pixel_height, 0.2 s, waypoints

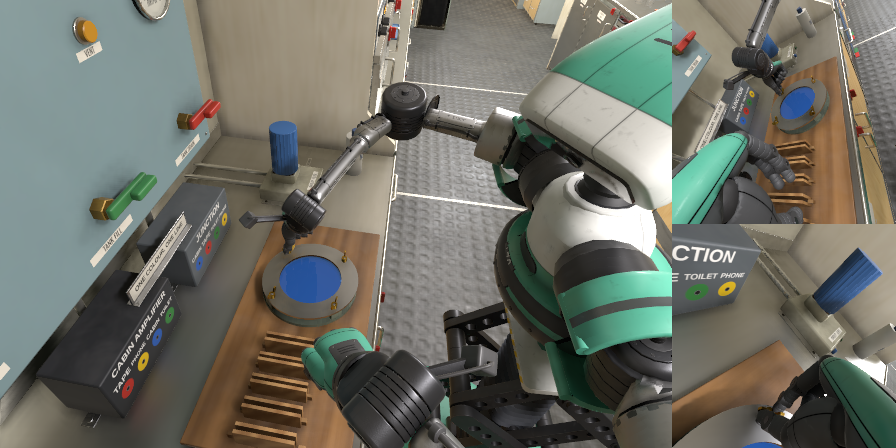R -73 661 641, 1 100 -1, -19 1 98, 0, tips 33 41 123, 20 58 127, 6 43 74, -10 40 66, -21 39 59. L 35 502 236, 0 100 0, 34 0 -94, 25, tips 15 -27 124, 23 -67 126, 6 -68 125, -10 -40 66, -22 -39 59. Base. Camera 722, 3 68 74, 100 -4 0

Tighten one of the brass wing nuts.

R292245061500494500500t499515494i500488496m500500500r500500500l500500500 L348387220500500500499t500500500i500500500m500500500r500499499l500500500 B500500500
